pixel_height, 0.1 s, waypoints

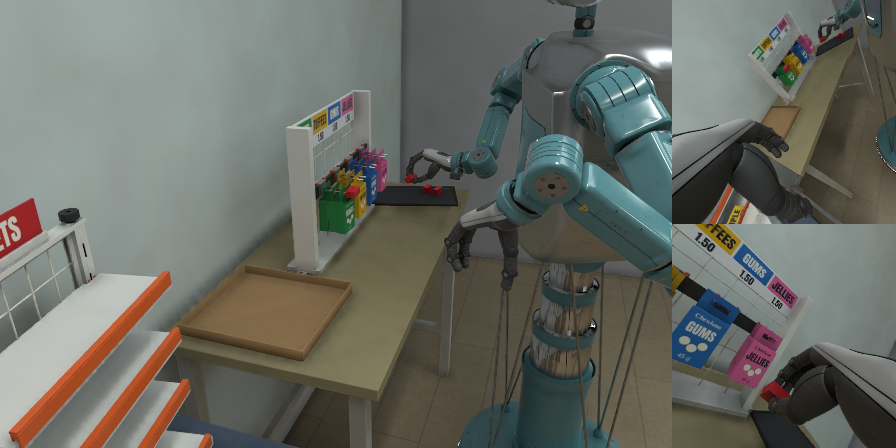R 214 563 1610, -59 74 32, -47 -64 61, 12, tips 15 35 124, 24 61 125, 7 62 125. L 214 430 775, 0 100 0, 63 0 -77, 70, tips 15 -4 125, 24 -89 126, 7 -90 126. Base. Camera 703, -1 40 91, 100 4 0

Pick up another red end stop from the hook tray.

R403180152521485527488t501514496i499493498m500493497 L482270273500500499499t500500500i500500500m500500500 B500500500
